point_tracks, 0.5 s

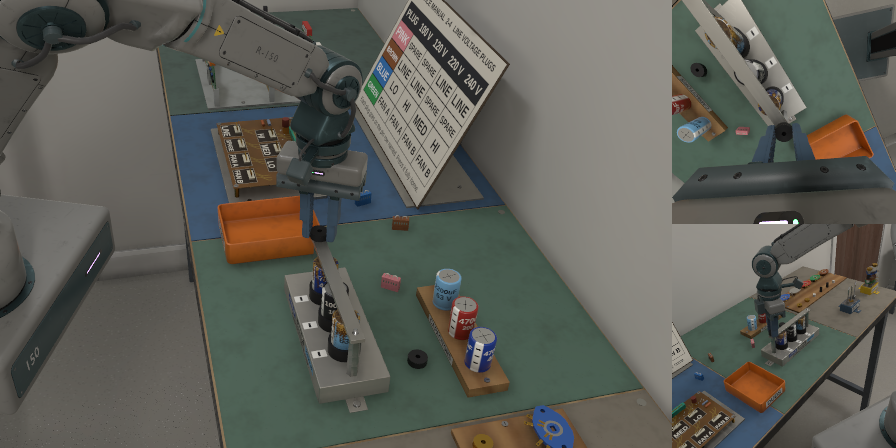R -23 7 1047, -5 81 59, -97 -17 16, 23. Base. Camera 1592, 4 -81 -59
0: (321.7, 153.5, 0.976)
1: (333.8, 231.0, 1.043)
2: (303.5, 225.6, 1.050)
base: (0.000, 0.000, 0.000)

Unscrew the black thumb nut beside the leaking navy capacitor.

0: (322.7, 153.5, 0.976)
1: (326.9, 222.8, 1.058)
2: (310.8, 233.9, 1.035)
